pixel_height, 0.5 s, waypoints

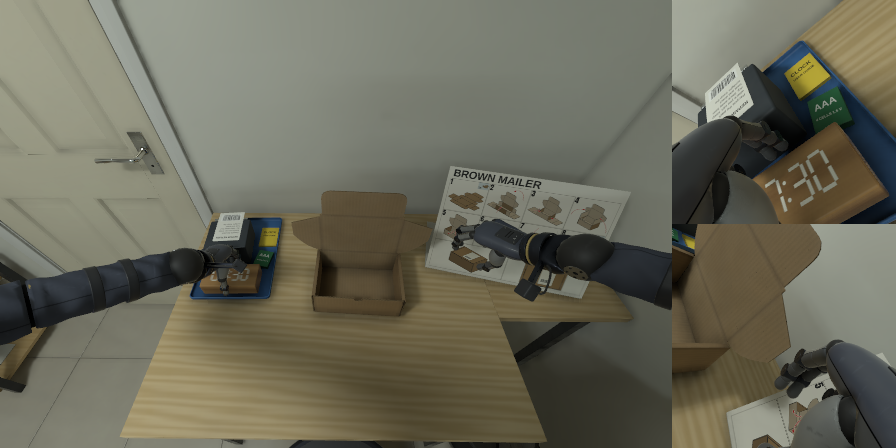R 307 526 381, -4 96 27, -61 -24 75, 50, tips 15 14 124, 24 79 125, 6 79 125, -10 40 66, -21 39 59. L -289 666 417, 0 100 0, 1 0 -100, 88, tips 15 5 125, 24 -99 125, 6 -98 126, -10 -40 66, -21 -39 59. Base. Head 0 48. Camera 717, 0 74 67, 100 0 0

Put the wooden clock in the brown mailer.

R469254191500500500499t500500500i500500500m500500500l500500500 L231277032500501500501t500500500m500498499r500500500l500500500 B500500500 E499501
